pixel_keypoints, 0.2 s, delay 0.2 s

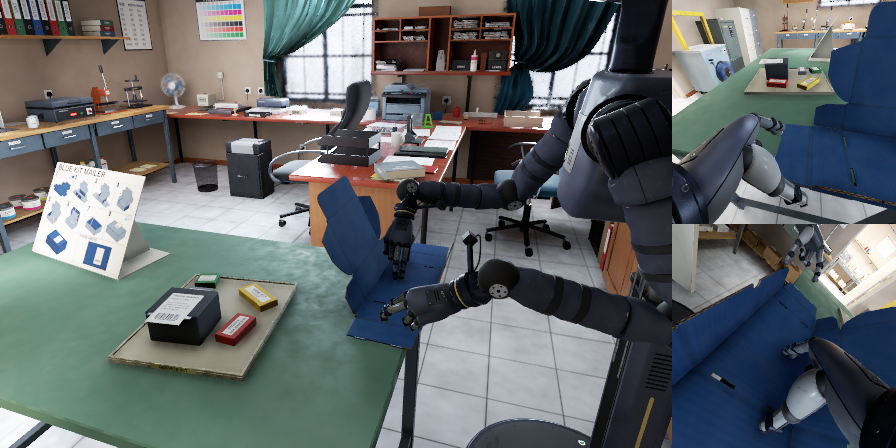R 192 121 1282, -1 94 35, -32 32 -89, 96, tips 15 -13 122, 23 105 125, 6 107 126, -10 41 66, -21 39 60. L 161 192 956, -14 55 82, 99 1 17, 96, tips 15 11 123, 24 -104 125, 6 -105 125, -10 -40 67, -21 -39 60. Base. Camera 1425, -1 -93 -37

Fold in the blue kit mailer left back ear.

R568509502569555500563579506t497505501i500501500m503497502r500500500l500500500 L564608498583628494545628525t500481501i500517500m500518500r500500500l500500500 B500500500
